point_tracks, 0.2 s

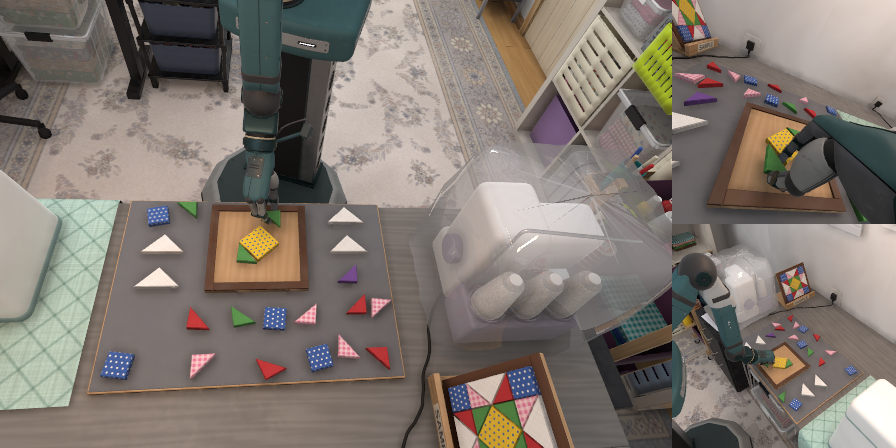R -138 -24 867, 11 61 79, -32 77 -55, 7, tips 15 31 124, 15 64 126, 7 44 69. Base. Camera 782, 14 -54 -83
0: (254.8, 171.5, 0.773)
1: (272.4, 206.8, 0.875)
2: (267.1, 216.6, 0.859)
3: (0.015, 0.031, 0.124)
4: (0.015, 0.064, 0.126)
5: (0.007, 0.044, 0.069)
base: (0.000, 0.000, 0.000)

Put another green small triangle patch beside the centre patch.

0: (255.3, 172.8, 0.771)
1: (272.3, 209.2, 0.871)
2: (268.4, 216.4, 0.860)
3: (0.015, 0.037, 0.123)
4: (0.016, 0.058, 0.125)
